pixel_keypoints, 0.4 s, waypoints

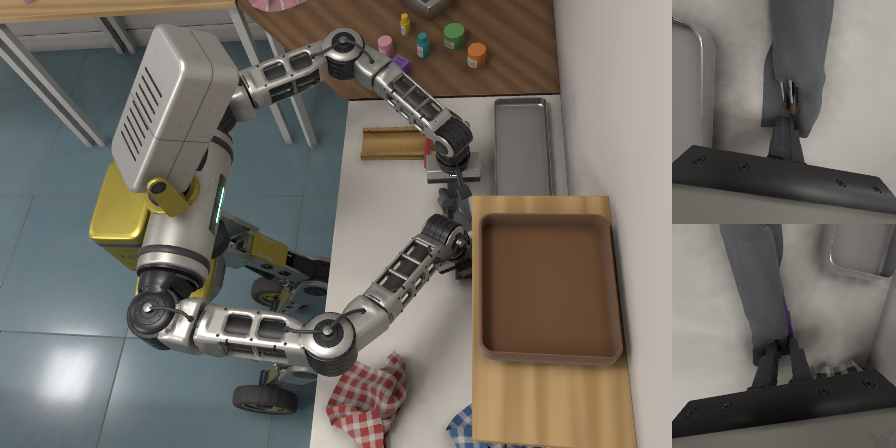R 287 83 1261, 46 31 83, 86 -40 -32, 17. L 267 -75 1367, 18 46 87, -98 3 19, 0. Base. Camera 1222, -17 -45 -88

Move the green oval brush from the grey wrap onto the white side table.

R619535499628562499642553500 L614408503609450503621450502 B500500500
